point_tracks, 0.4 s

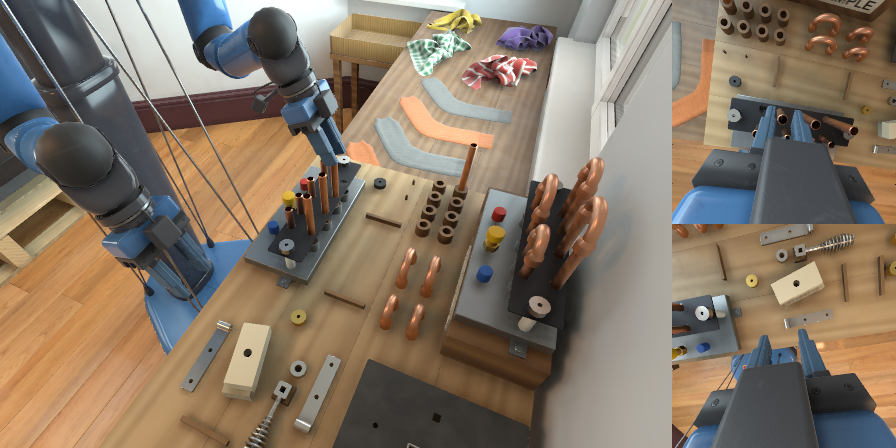R -220 79 578, 38 72 59, -41 70 -59, 40. L -5 -132 715, 42 72 56, -41 69 -59, 25. Base. Camera 628, -3 -66 -75
0: (135.0, 217.9, 0.508)
1: (201.5, 260.6, 0.596)
2: (176.2, 291.5, 0.561)
10: (302.4, 94.2, 0.648)
11: (327.1, 159.6, 0.701)
12: (337.1, 145.6, 0.728)
base: (0.000, 0.000, 0.000)

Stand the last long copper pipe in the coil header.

0: (134.9, 218.1, 0.508)
1: (201.4, 260.8, 0.596)
2: (176.1, 291.6, 0.561)
10: (327.9, 60.9, 0.613)
11: (351.2, 133.5, 0.664)
12: (362.2, 117.6, 0.695)
